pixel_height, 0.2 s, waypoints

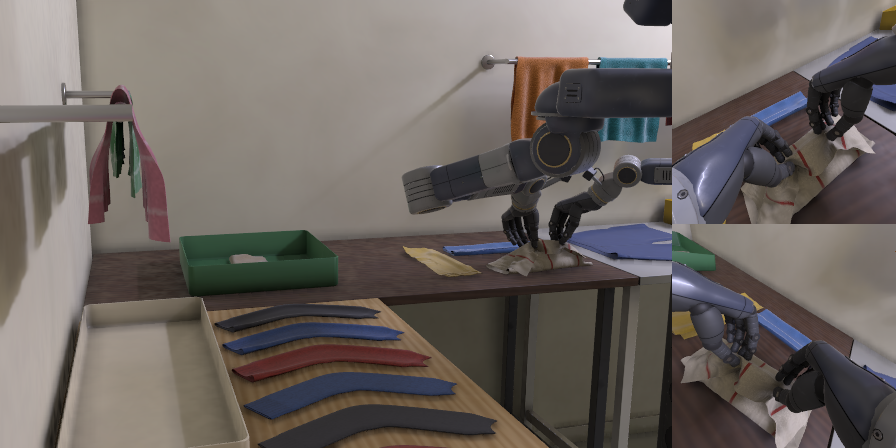R 573 399 1875, -31 94 -12, -56 -8 83, 8, tips 15 36 125, 21 58 126, 4 60 126, -13 55 122, -28 57 110. L 495 400 1841, 30 95 13, 17 8 -98, 5, tips 15 -38 125, 21 -58 125, 4 -57 126, -13 -52 122, -28 -56 109. Base. Camera 468, 0 19 98, 100 0 0

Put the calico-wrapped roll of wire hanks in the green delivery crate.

R558238068500501500492t500509500i500490499m500490500r500493500l500492500 L531241068500500500495t500492500i500508500m500509500r500506500l500507500 B500500500
